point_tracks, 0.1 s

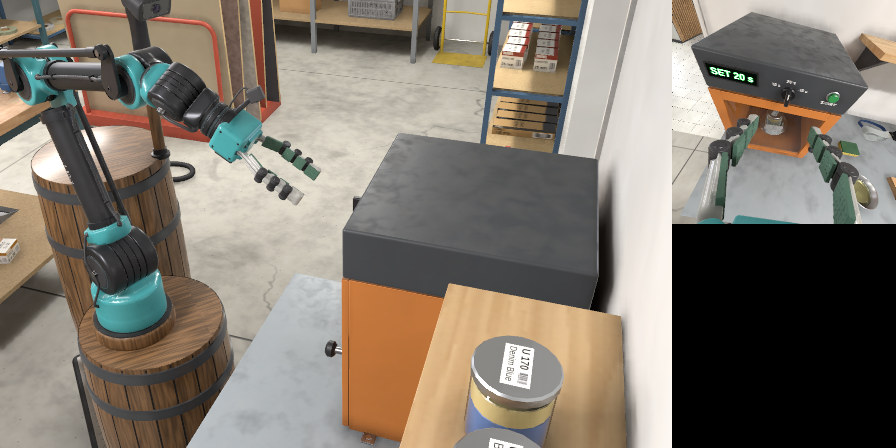R -57 -71 1113, 81 58 7, -31 53 -79, 74. Camera 1860, -1 -83 -55
0: (243.0, 139.2, 1.105)
1: (310.6, 168.3, 1.150)
2: (291.0, 194.9, 1.076)

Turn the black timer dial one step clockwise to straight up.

0: (229.9, 130.6, 1.104)
1: (299.2, 158.7, 1.171)
2: (269.8, 196.2, 1.066)
